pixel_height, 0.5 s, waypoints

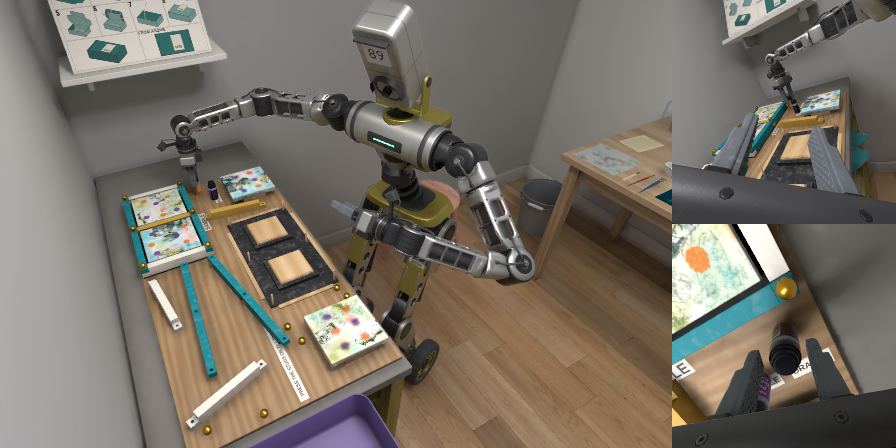R -515 871 1319, -1 100 1, -21 -1 98, 43. L 10 692 916, -75 0 66, 54 58 61, 50. Base. Camera 944, -1 63 77, 100 1 0

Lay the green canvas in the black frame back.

R193175086500499501501 L341207249503500494516 B500500500
